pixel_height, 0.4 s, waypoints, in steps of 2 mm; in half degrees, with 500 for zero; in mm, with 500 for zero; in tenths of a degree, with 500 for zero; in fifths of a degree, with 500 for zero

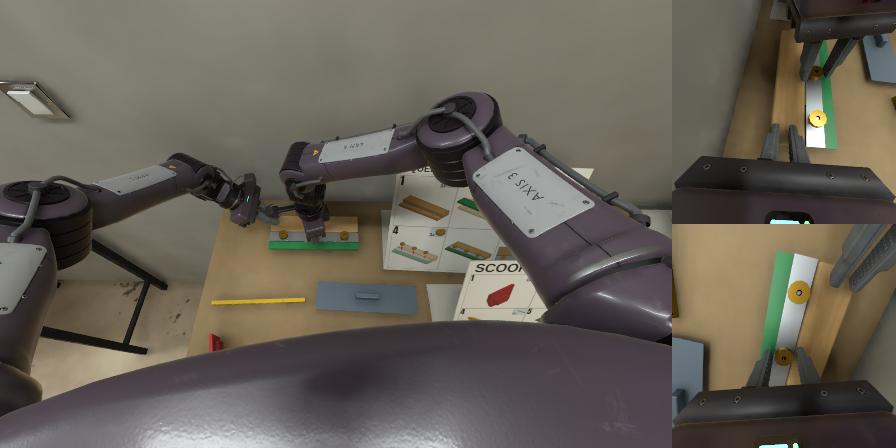R -62 701 370, 0 100 1, -28 -1 96, 34. L -174 702 421, 65 76 -1, -1 0 -100, 13. Base. Head -8 60. Camera 1583, 0 87 50, 100 0 0

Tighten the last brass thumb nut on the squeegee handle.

R312233441500451500479 L274219437500500501500 B500500500 E499500
